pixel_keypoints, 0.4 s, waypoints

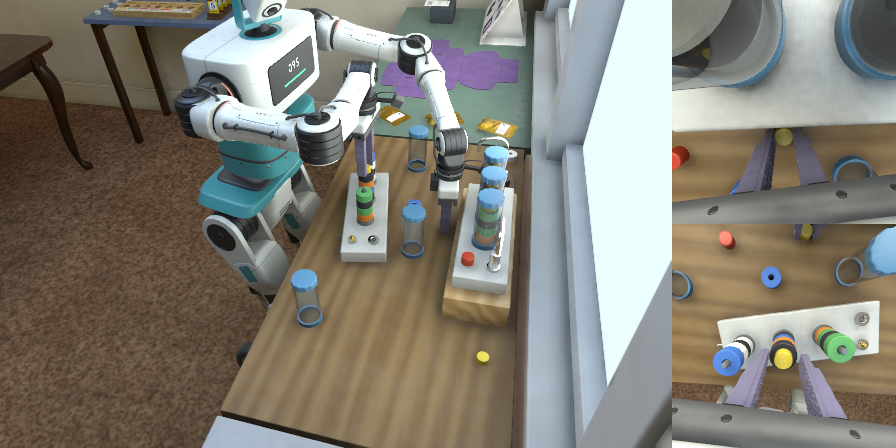R 77 -153 1364, 7 75 66, -36 63 -68, 44. L 291 2 1378, 7 75 66, -19 66 -73, 25. Base. Camera 946, -7 -75 -66

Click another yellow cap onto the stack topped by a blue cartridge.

R527348494532398494524418494 L610447500607503506607495493 B500500500
